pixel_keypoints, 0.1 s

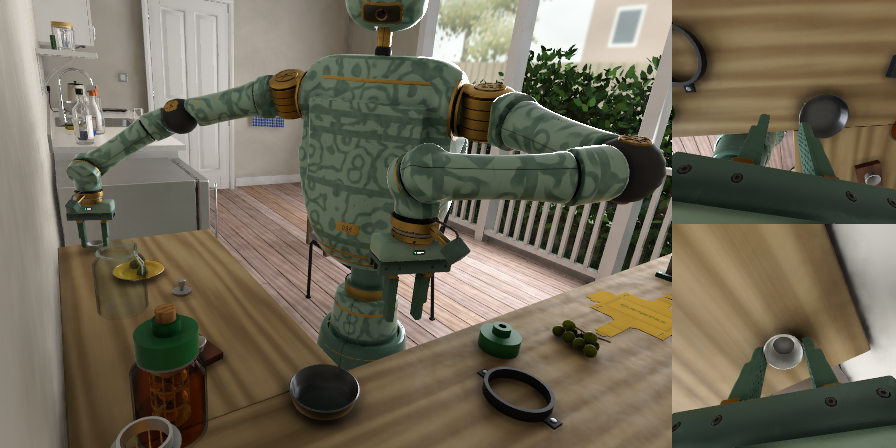R -683 52 1197, -7 94 32, -96 2 -27, 43. L 101 132 641, -7 94 32, -96 2 -27, 35. Base. Camera 1304, 7 -95 -32

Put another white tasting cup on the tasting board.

R255460496270520496249521497 L575518500 B500500500
